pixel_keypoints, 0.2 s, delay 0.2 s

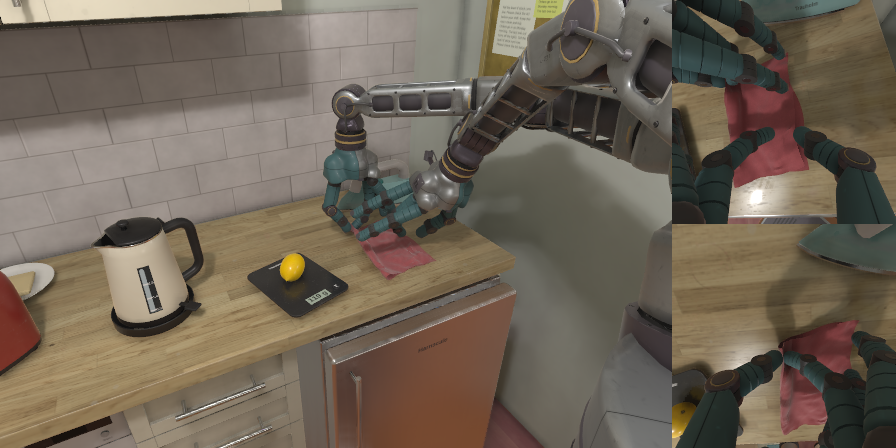R 45 -4 1230, 3 87 49, 93 -20 31, 0, tips 0 -16 232, 37 124 232, 0 11 235, -37 124 232. L 210 16 1151, -28 60 75, 94 3 33, 31, tips 0 31 231, 37 -164 207, 0 -28 234, -37 -164 206. Camera 640, -3 -88 -48

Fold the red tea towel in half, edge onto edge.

R514440500t500524489i500500500m500465481r500500500 L595476509584516511566515509t500501500m500500500r500500501
